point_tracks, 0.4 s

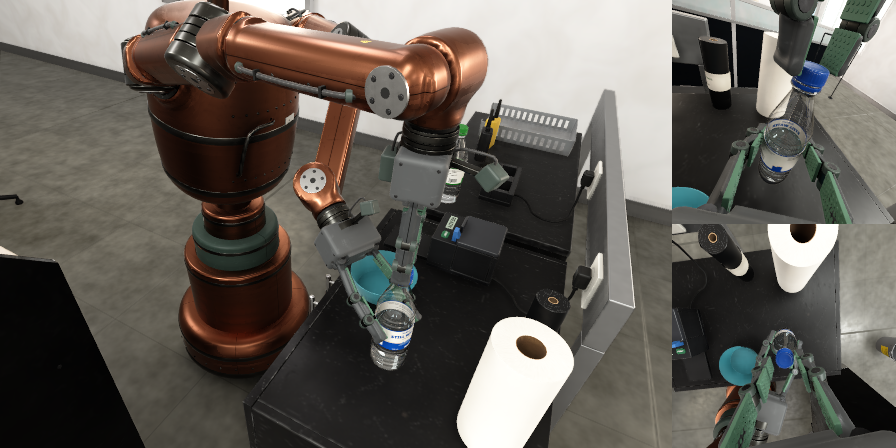R 99 52 591, -4 80 59, -33 55 -77, 40. L 92 154 667, 48 83 -30, -82 30 -48, 60. Camera 1423, 4 -81 -59
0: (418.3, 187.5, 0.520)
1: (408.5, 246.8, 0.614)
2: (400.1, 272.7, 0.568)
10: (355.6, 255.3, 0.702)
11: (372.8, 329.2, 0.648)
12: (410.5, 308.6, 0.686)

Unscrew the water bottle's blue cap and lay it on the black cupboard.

0: (417.2, 190.8, 0.522)
1: (406.4, 252.2, 0.611)
2: (400.7, 272.0, 0.576)
10: (355.3, 255.0, 0.702)
11: (373.3, 328.5, 0.648)
12: (409.5, 308.7, 0.685)
